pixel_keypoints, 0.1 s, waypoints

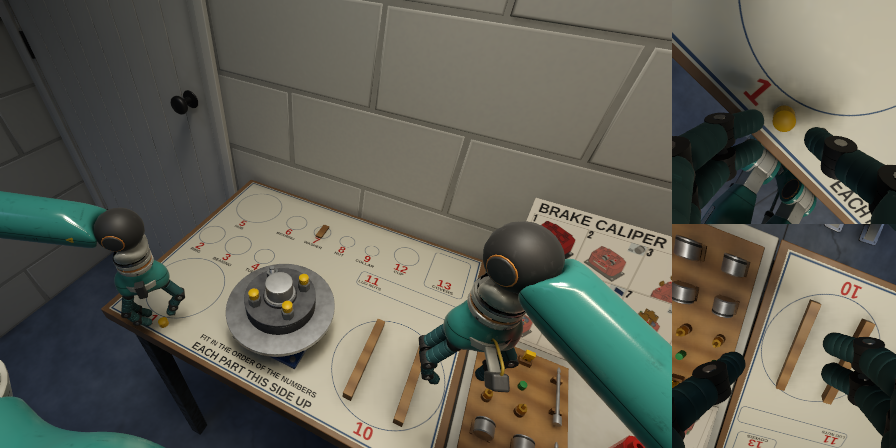R 173 207 524, -5 74 67, -100 -7 1, 52, tips 0 -35 146, 12 34 146, -12 34 147. L -366 183 763, -5 74 67, 94 -20 29, 27, tips 0 23 145, 12 -21 146, -12 -22 147. Base. Camera 710, 5 -74 -67

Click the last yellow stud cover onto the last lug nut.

R646645501647719500593713500t500500500i500501500m500500500 L308581513335632511315640514t500500500i500500500m500500500 B501500500
